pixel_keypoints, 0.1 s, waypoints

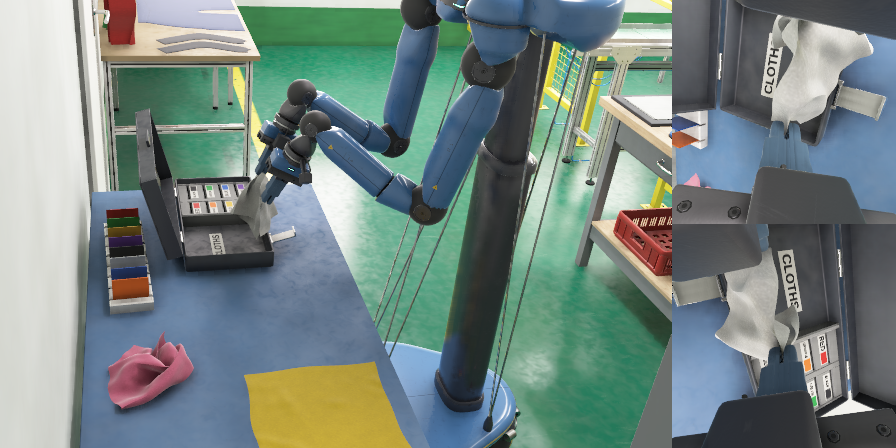R -193 -138 2044, -48 85 23, -83 -35 -44, 2. L -168 -67 1958, -54 72 43, 83 35 44, 3. Base. Camera 1102, 8 -86 -50

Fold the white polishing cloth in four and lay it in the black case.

R446374506429436507420431505 L455419506436477507425470505 B500500500
